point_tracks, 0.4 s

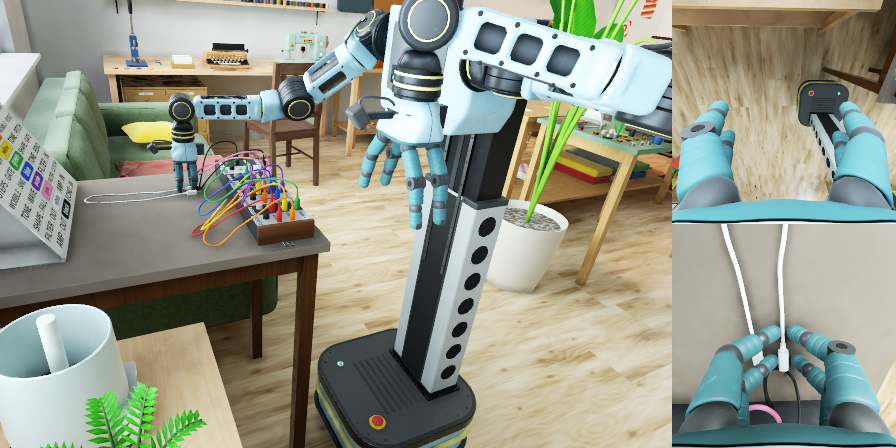R -426 -109 1253, -10 89 45, -40 -45 80, 6, tips 19 -11 131, 19 11 131, -19 16 131, -19 -14 131. L 87 -38 603, -8 89 46, -43 -45 78, 112, tips 19 66 131, 19 -66 131, -19 -66 131, -19 66 131. Base. Camera 525, 8 -89 -46
0: (182.7, 143.7, 1.199)
1: (185.7, 186.3, 1.243)
2: (184.5, 182.9, 1.264)
3: (0.019, -0.011, 0.131)
4: (0.019, 0.011, 0.131)
5: (-0.019, 0.016, 0.131)
6: (-0.019, -0.014, 0.131)
10: (412.7, 106.6, 0.548)
11: (374.2, 177.4, 0.654)
12: (427.2, 215.9, 0.551)
13: (0.019, 0.066, 0.131)
14: (0.019, -0.066, 0.131)
15: (-0.019, -0.066, 0.131)
16: (-0.019, 0.066, 0.131)
base: (0.000, 0.000, 0.000)

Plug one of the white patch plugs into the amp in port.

0: (183.6, 147.3, 1.204)
1: (186.3, 189.3, 1.250)
2: (185.3, 186.6, 1.266)
3: (0.019, -0.002, 0.131)
4: (0.019, 0.004, 0.131)
5: (-0.019, 0.011, 0.131)
6: (-0.019, -0.015, 0.131)
10: (410.5, 106.3, 0.548)
11: (372.6, 177.3, 0.654)
12: (425.3, 215.5, 0.551)
